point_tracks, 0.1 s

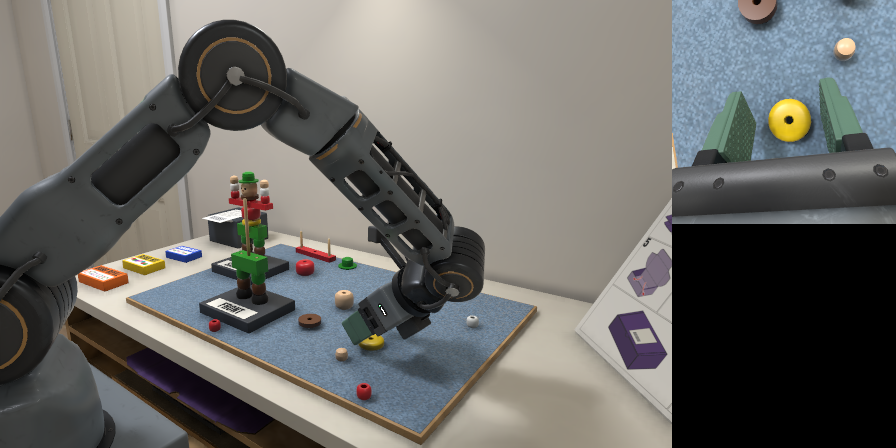R 49 148 718, -52 52 67, 69 -21 70, 56. Base. Camera 382, -2 -96 -26
0: (418.9, 286.7, 0.637)
1: (350.8, 330.4, 0.691)
2: (383.1, 312.7, 0.744)
base: (0.000, 0.000, 0.000)

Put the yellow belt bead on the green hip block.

0: (418.8, 292.4, 0.639)
1: (351.0, 335.5, 0.693)
2: (383.2, 317.4, 0.746)
base: (0.000, 0.000, -0.001)
